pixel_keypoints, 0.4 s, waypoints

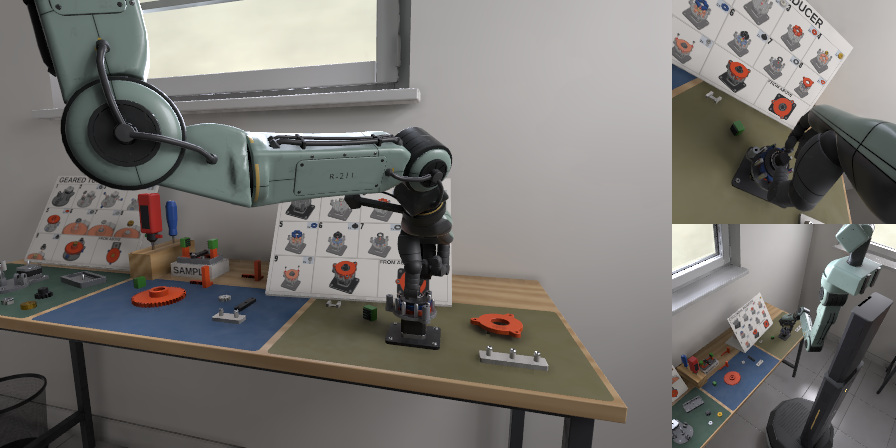R 142 119 681, 2 99 17, 38 -16 91, 19, tips 22 30 128, 23 82 130, 8 53 89, -13 49 79. Base. Camera 1096, -1 -99 -17

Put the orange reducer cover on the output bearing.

R581480495577588491581577498t500500500i500500500m500500500r500500499 B500500500
